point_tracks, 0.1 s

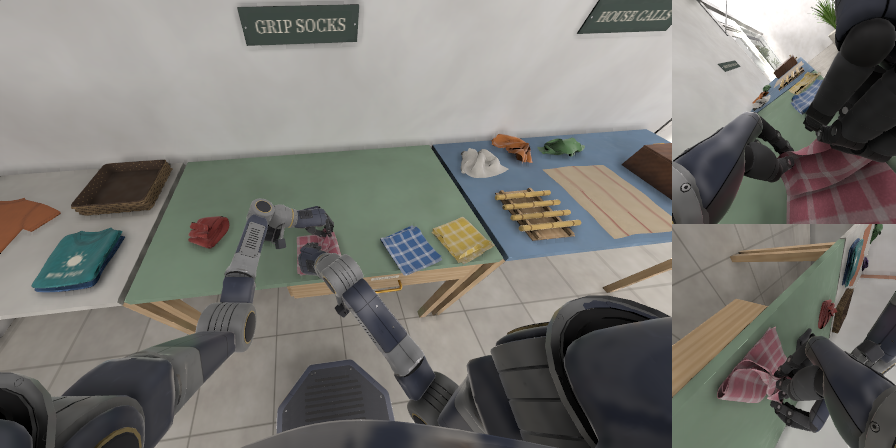R -46 102 696, 22 -18 96, -95 16 25, 0, tips 13 42 124, 22 51 126, 1 50 127, -13 47 122, -28 49 109. L -30 32 772, 40 48 78, -88 44 18, 0, tips 15 -37 124, 21 -51 126, 9 -51 127, -12 -47 122, -28 -49 110. Base. Camera 1491, 0 -61 -79
0: (306.8, 270.7, 0.581)
1: (323.1, 255.3, 0.693)
2: (317.1, 256.1, 0.698)
3: (0.013, 0.042, 0.124)
4: (0.022, 0.051, 0.126)
5: (0.001, 0.050, 0.127)
6: (-0.013, 0.047, 0.122)
7: (-0.028, 0.049, 0.109)
10: (309.4, 214.7, 0.678)
11: (323.8, 233.5, 0.774)
12: (328.8, 231.0, 0.771)
13: (0.015, -0.037, 0.124)
14: (0.021, -0.051, 0.126)
15: (0.009, -0.051, 0.127)
16: (-0.012, -0.047, 0.122)
17: (-0.028, -0.049, 0.110)
base: (0.000, 0.000, 0.000)

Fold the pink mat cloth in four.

0: (302.4, 271.7, 0.582)
1: (320.3, 255.6, 0.693)
2: (314.4, 256.7, 0.699)
3: (0.019, 0.075, 0.107)
4: (0.019, 0.031, 0.117)
5: (0.006, 0.038, 0.120)
6: (-0.013, 0.048, 0.122)
7: (-0.028, 0.050, 0.109)
10: (304.4, 215.5, 0.677)
11: (320.8, 233.5, 0.773)
12: (325.8, 230.9, 0.769)
13: (0.019, -0.070, 0.109)
14: (0.019, -0.031, 0.117)
15: (0.005, -0.038, 0.120)
